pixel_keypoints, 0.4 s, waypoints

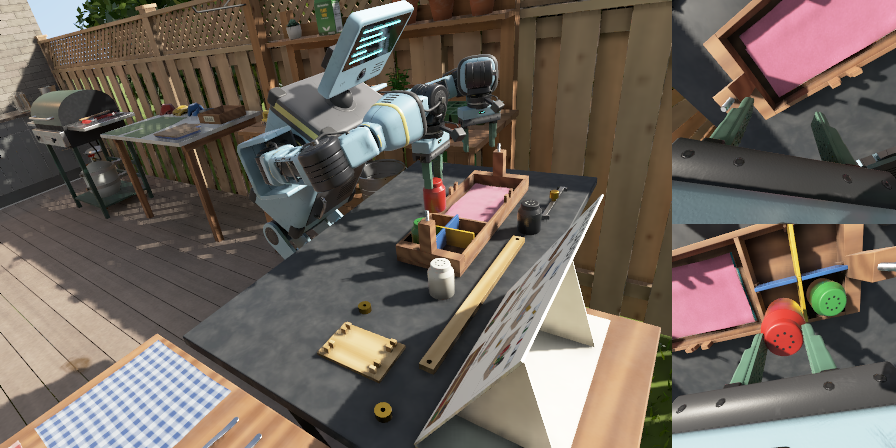R 253 -114 1084, 17 87 46, -62 46 -64, 42. L 436 -241 1273, 17 86 47, -98 20 -1, 70. Base. Camera 1425, -17 -87 -47

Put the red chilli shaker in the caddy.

R596387517603444514593457519 L641323500 B500500500
